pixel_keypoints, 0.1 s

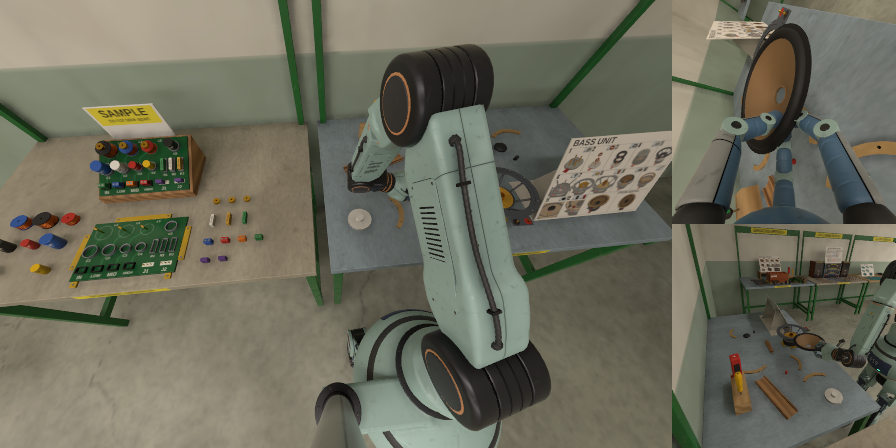R 292 -109 734, 90 8 44, -42 50 76, 0, tips 0 -10 146, 5 3 146, -6 3 146. Base. Camera 751, 0 -48 -87

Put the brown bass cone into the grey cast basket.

R575434499607440492599448502t500511494i485491490m515492490 B500500500
